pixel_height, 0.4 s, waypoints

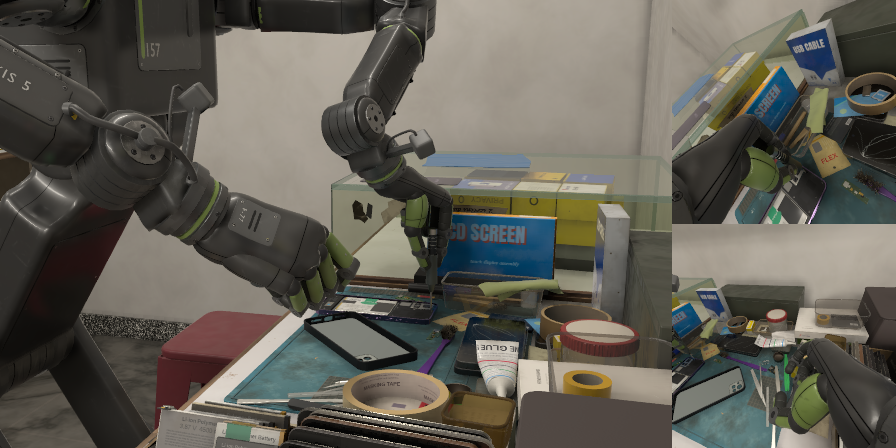R -31 213 699, 20 76 61, 95 0 -30, 16, tips 17 25 107, 17 69 108, 6 44 74, -10 40 66, -21 39 59. L 129 264 1002, 9 100 -3, -77 5 -63, 1, tips 17 -34 124, 16 -56 126, 6 -45 62, -10 -44 55, -20 -38 54. Base. Camera 349, 0 21 98, 100 1 0

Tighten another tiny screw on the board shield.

R305288135500500500501t500499500i500501500m500500499l500500500 L430259083500542500499t501482494i504519492r500500500l501500500 B500500500
